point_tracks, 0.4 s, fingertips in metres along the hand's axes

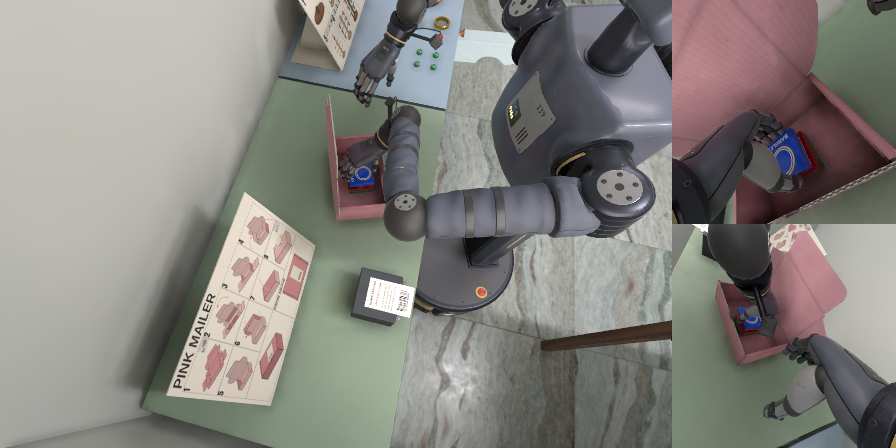R 119 -375 1020, -1 38 92, -70 66 -28, 83, tips 15 -2 124, 21 96 125, 4 96 126, -13 96 121, -27 95 107. L 69 -160 1056, 1 51 86, 100 -8 4, 67, tips 15 -4 125, 21 -86 125, 4 -87 125, -13 -86 122, -27 -84 109. Base. Camera 973, 1 -39 -92
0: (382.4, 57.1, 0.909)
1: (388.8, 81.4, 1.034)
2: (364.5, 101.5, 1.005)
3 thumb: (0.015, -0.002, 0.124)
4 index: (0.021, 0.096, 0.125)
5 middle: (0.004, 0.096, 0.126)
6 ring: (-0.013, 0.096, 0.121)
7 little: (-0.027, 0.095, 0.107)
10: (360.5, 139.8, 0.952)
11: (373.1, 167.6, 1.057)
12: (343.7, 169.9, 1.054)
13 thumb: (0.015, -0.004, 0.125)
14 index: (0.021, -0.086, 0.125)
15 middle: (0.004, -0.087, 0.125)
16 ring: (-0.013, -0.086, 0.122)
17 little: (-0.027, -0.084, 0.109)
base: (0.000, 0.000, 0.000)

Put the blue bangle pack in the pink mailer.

0: (382.6, 57.1, 0.909)
1: (388.9, 81.4, 1.034)
2: (364.7, 101.4, 1.005)
3 thumb: (0.015, -0.001, 0.125)
5 middle: (0.004, 0.095, 0.126)
7 little: (-0.027, 0.096, 0.106)
10: (360.3, 143.3, 0.966)
11: (370.2, 170.5, 1.071)
12: (346.0, 172.3, 1.068)
13 thumb: (0.015, -0.014, 0.125)
14 index: (0.021, -0.081, 0.125)
15 middle: (0.004, -0.084, 0.125)
16 ring: (-0.012, -0.085, 0.122)
17 little: (-0.028, -0.085, 0.109)
